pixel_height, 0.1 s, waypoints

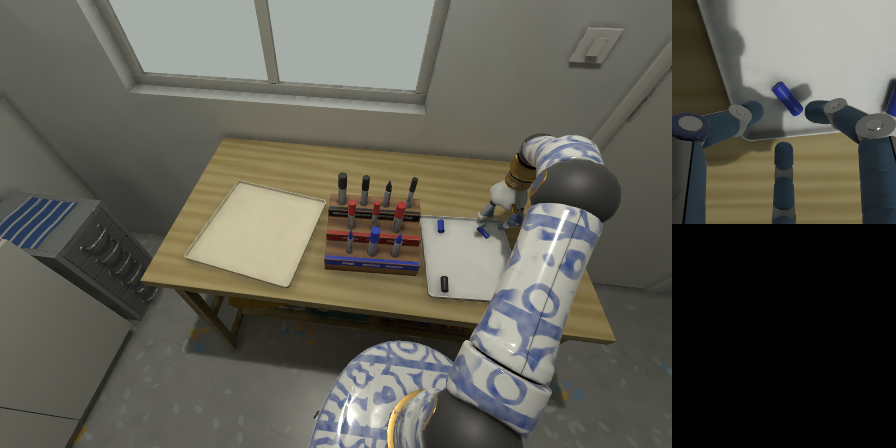R 448 687 546, -1 100 -1, -75 0 66, 41, tips 0 -28 147, 25 14 146, -24 14 147. Base. Camera 751, 0 79 61, 100 0 0

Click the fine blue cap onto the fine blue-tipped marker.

R489224045500500500501t500500500i500500500m500500500 B500499500
